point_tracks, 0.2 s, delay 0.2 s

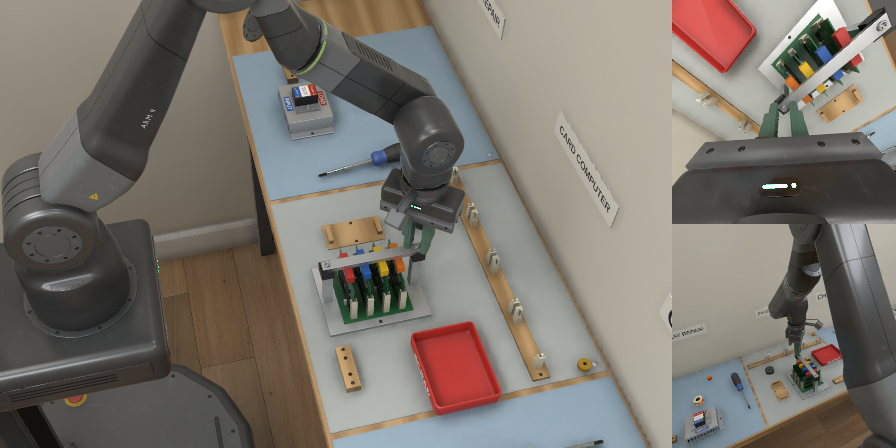R 123 27 1285, 0 63 77, -91 -32 27, 15. Base. Camera 1121, 0 -63 -77
0: (422.5, 188.1, 1.192)
1: (427.3, 244.8, 1.280)
2: (405.4, 237.2, 1.289)
base: (0.000, 0.000, 0.000)

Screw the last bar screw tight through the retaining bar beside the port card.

0: (422.4, 187.7, 1.192)
1: (426.1, 236.3, 1.290)
2: (405.9, 244.8, 1.280)
